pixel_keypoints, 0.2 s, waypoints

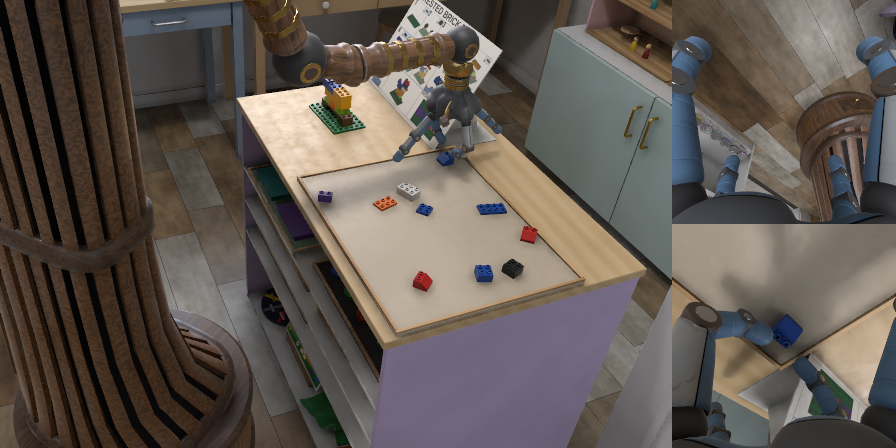R 281 -188 1799, 0 77 64, -43 -58 69, 41, tips 0 -30 162, 146 0 157, 0 31 163, -146 0 157. L -734 -250 2089, -5 78 62, 86 -28 43, 195, tips 0 110 179, 110 0 179, 0 -110 179, -110 0 179. Base. Camera 1787, 5 -78 -62

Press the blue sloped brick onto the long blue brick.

R614334505617406504602386507t500500500i500500500m500499500r500500500 L241316500 B500500500
